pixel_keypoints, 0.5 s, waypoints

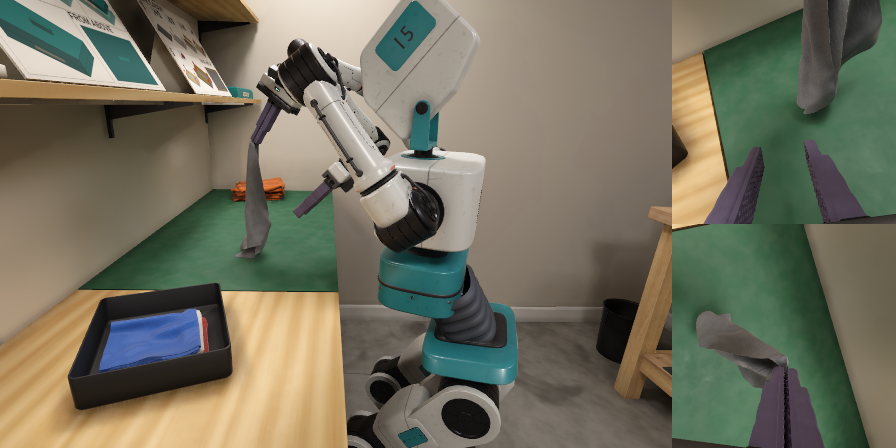R -226 -246 1061, -53 76 39, -72 -64 28, 2. L -89 -37 988, -71 64 30, 23 -18 95, 44. Base. Camera 443, 2 -95 -31

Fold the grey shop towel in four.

R439305460421364467418359466 L503437542471475526469484527 B500500500
